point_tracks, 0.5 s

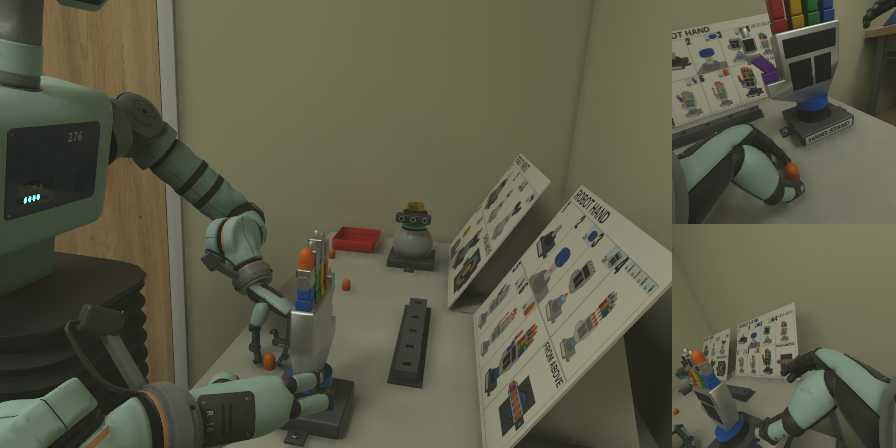R -56 142 461, 8 13 99, 100 -3 -8, 63, tips 12 1 104, 18 77 105, 3 77 105. L -97 199 768, -13 95 -27, -98 -9 17, 13, tips 13 -20 104, 13 -55 106, 6 -36 62. Base. Camera 411, 4 -96 -26
0: (236.7, 413.2, 0.343)
1: (227.1, 382.0, 0.465)
2: (319.0, 381.6, 0.458)
3: (0.012, 0.001, 0.104)
4: (0.018, 0.077, 0.105)
5: (0.003, 0.077, 0.105)
10: (282.6, 277.7, 0.800)
11: (259.3, 355.5, 0.771)
12: (280.5, 358.4, 0.765)
13: (0.013, -0.020, 0.104)
14: (0.013, -0.055, 0.106)
15: (0.006, -0.036, 0.062)
base: (0.000, 0.000, 0.000)

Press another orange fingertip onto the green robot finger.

0: (236.7, 413.8, 0.343)
1: (226.9, 382.4, 0.464)
2: (319.4, 382.1, 0.458)
3: (0.013, 0.001, 0.104)
10: (282.5, 277.7, 0.799)
11: (263.3, 356.1, 0.769)
12: (276.2, 357.9, 0.766)
13: (0.013, -0.027, 0.104)
14: (0.014, -0.045, 0.104)
